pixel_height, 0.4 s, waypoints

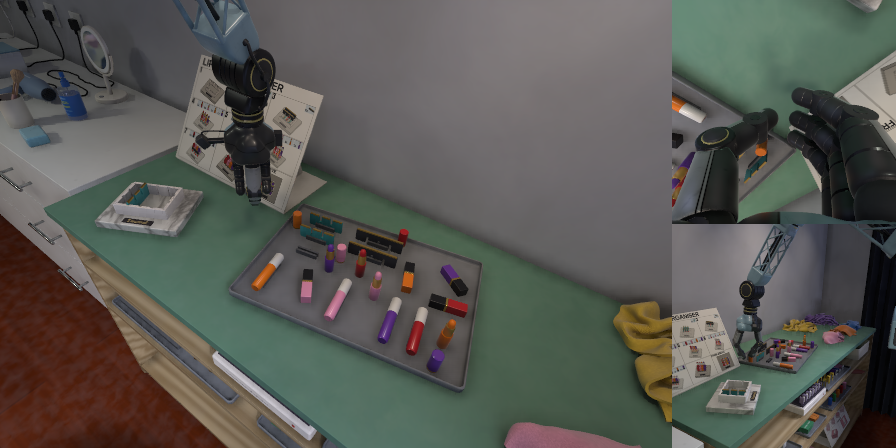R -151 487 670, -2 100 7, -23 -7 97, 12, tips 0 -19 176, 30 17 178, 0 17 178, -30 16 178. Camera 581, 5 65 76, 100 -8 0

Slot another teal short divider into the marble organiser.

R305199085502557499501t500500500i500500500m500500500r500501500
